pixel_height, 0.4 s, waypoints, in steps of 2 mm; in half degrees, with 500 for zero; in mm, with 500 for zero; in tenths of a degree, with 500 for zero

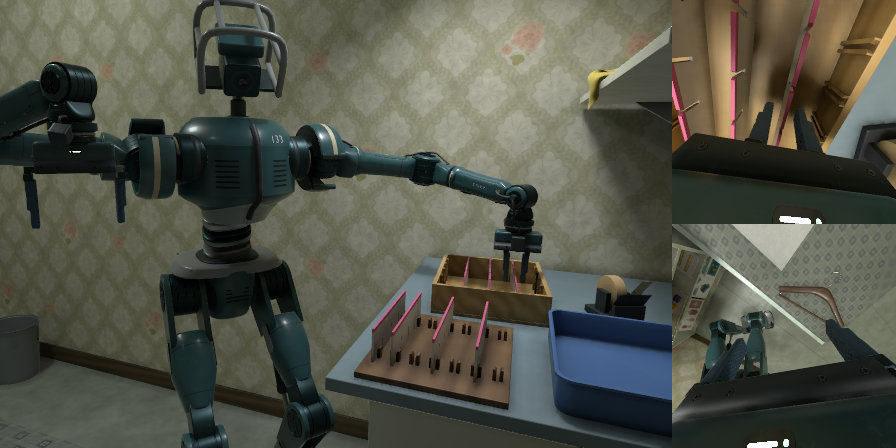R -414 131 748, 0 100 0, -86 0 -52, 110. L 465 338 1158, 0 100 0, 95 0 -31, 30. Base. Camera 1180, 0 18 98, 100 -2 0

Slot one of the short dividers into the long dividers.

L513256449500504500500 B500500500
